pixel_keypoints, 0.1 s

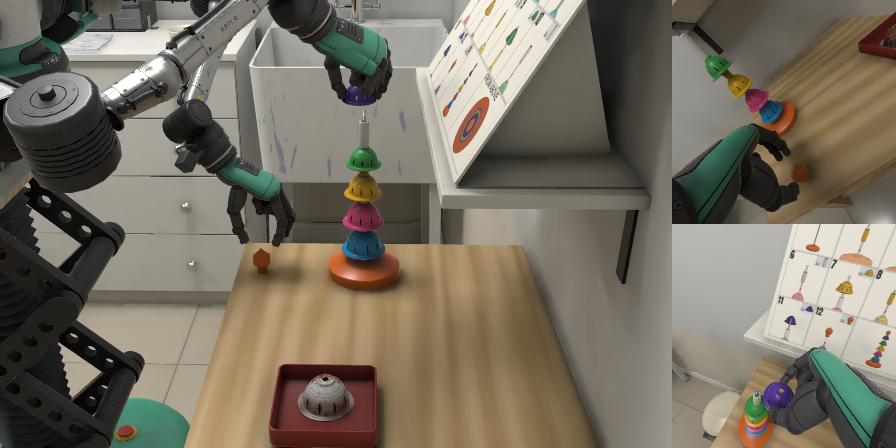R 35 -191 1095, 3 60 80, 100 1 -4, 21, tips 15 22 124, 15 70 125, 7 45 62, -10 43 56, -22 42 51. L -125 21 1262, 2 89 46, -100 0 6, 39, tips 15 -20 124, 23 -73 126, 6 -74 125, -10 -40 66, -21 -39 59. Base. Camera 653, -1 -89 -45

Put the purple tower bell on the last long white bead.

R528203535519301531537301532t501511498i502488498m500500500r500499500l501500500 L419417500406517500444517500t500500500m500500500r500500499l500500500 B500500500
